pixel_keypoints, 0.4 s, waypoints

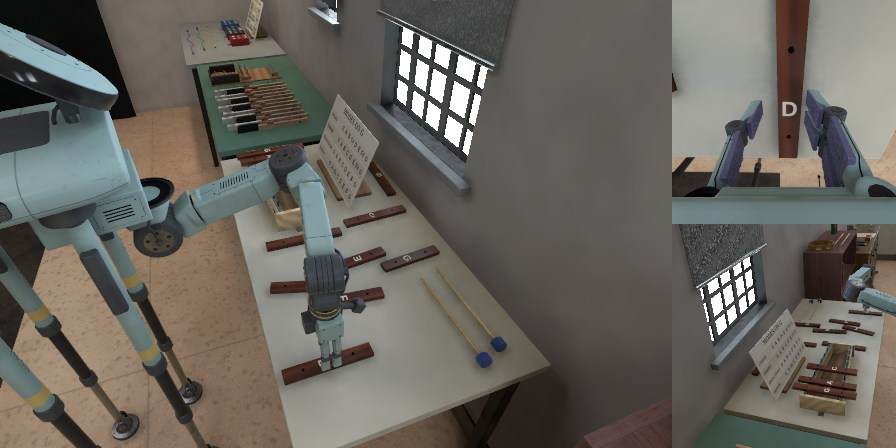R -21 280 876, 1 77 64, 34 60 -73, 50. Base. Camera 819, -1 -77 -63

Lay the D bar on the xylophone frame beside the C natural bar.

R490641498487672498497711497 B500500500
